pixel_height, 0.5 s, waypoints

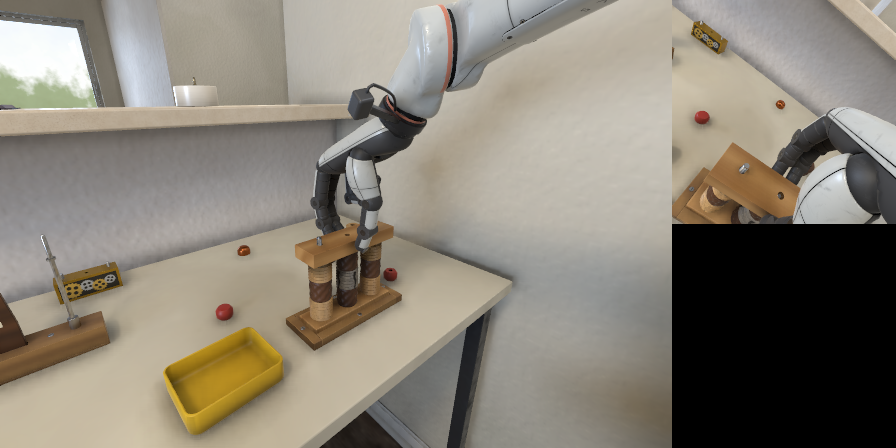R 17 204 488, 0 100 1, -64 -1 77, 46, tips 21 33 177, 34 100 178, 9 100 178, -14 57 93, -30 56 84. Base. Camera 360, 0 36 93, 100 1 0

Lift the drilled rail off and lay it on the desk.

R347219180500500500484t502521495i499488497m499491497r500500492l501502493 B500500500
